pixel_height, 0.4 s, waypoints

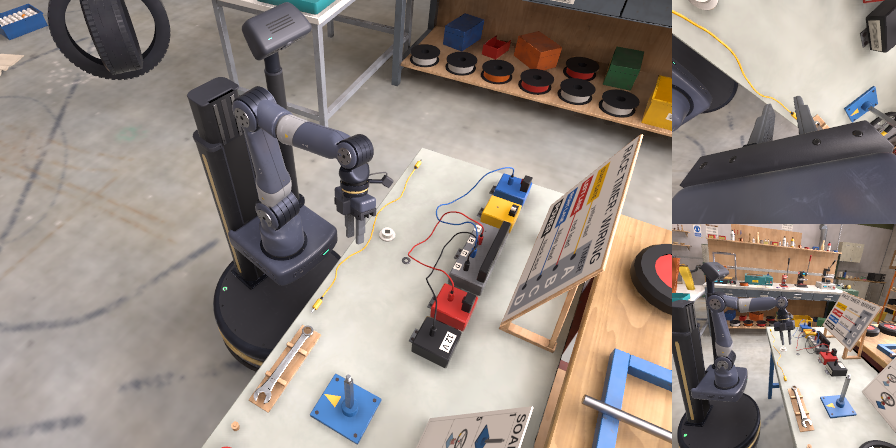R 12 922 790, -1 95 -32, 58 -26 -77, 30. Base. Camera 1059, -3 74 67, 100 4 0

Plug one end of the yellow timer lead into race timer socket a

R317280069498467541500
